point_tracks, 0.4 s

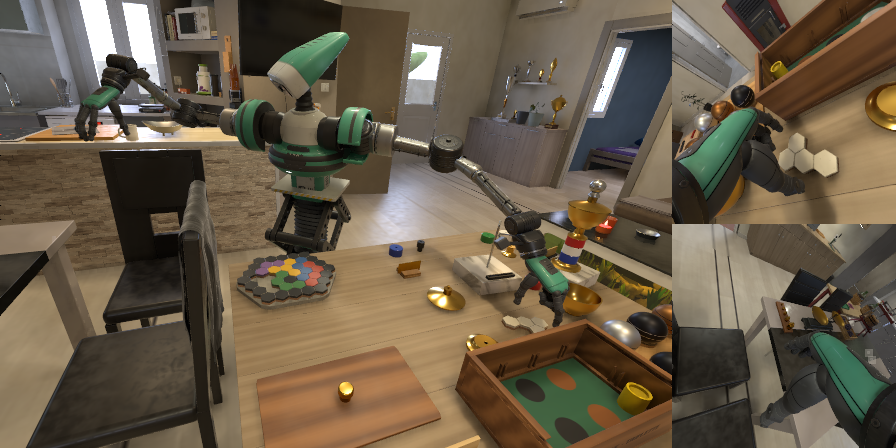R -684 -270 949, -5 91 41, -34 37 -86, 96, tips 15 -12 123, 21 106 124, 4 106 125, -13 107 122, -28 104 102. L 498 217 783, -5 91 41, -50 -38 78, 56, tips 14 2 125, 15 -95 125, 7 -44 74, -10 -40 66, -22 -39 60. Base. Camera 551, 5 -91 -41
0: (97.2, 90.0, 0.899)
1: (125.3, 130.9, 0.999)
2: (88.1, 135.8, 0.898)
3: (0.015, -0.012, 0.123)
4: (0.021, 0.106, 0.124)
5: (0.004, 0.106, 0.125)
6: (-0.013, 0.107, 0.122)
7: (-0.028, 0.104, 0.102)
10: (551.3, 269.1, 0.733)
11: (520.8, 301.4, 0.813)
12: (551.3, 319.6, 0.753)
13: (0.014, 0.002, 0.125)
14: (0.015, -0.095, 0.125)
15: (0.007, -0.044, 0.074)
16: (-0.010, -0.040, 0.066)
17: (-0.022, -0.039, 0.060)
base: (0.000, 0.000, 0.000)

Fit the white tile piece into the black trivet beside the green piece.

0: (97.1, 90.0, 0.899)
1: (125.2, 130.9, 0.999)
2: (88.1, 135.8, 0.898)
10: (551.0, 271.2, 0.733)
11: (520.6, 303.4, 0.812)
12: (551.0, 321.7, 0.753)
13: (0.015, 0.002, 0.125)
17: (-0.021, -0.039, 0.059)
base: (0.000, 0.000, -0.001)
